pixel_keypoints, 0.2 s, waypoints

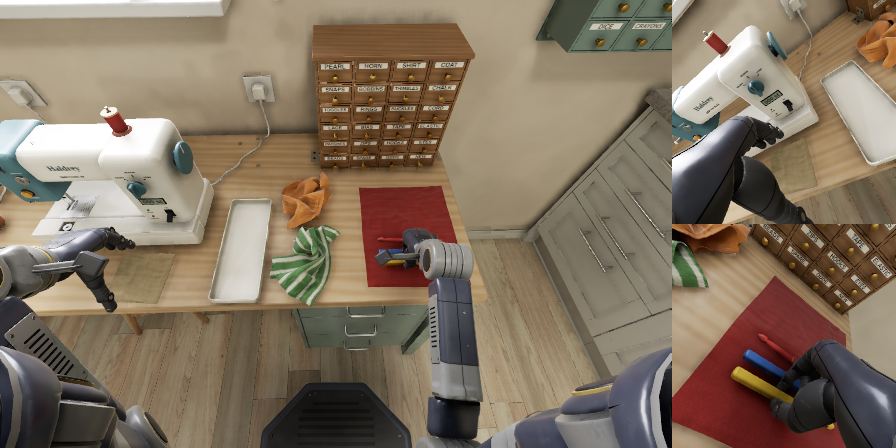R 175 90 740, 0 57 82, 2 -82 57, 2, tips 15 35 124, 16 58 125, 7 45 63, -10 43 56, -22 42 51. L -379 85 518, 0 57 82, 17 81 -56, 96, tips 15 12 123, 21 -106 124, 4 -106 125, -13 -107 122, -28 -104 102. Base. Head 0 55. Camera 903, 0 -57 -82

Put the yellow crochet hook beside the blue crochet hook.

R580515505569557508568549502t501514496i502487496m500500500r500500500l501499500 L233516500 B500500500
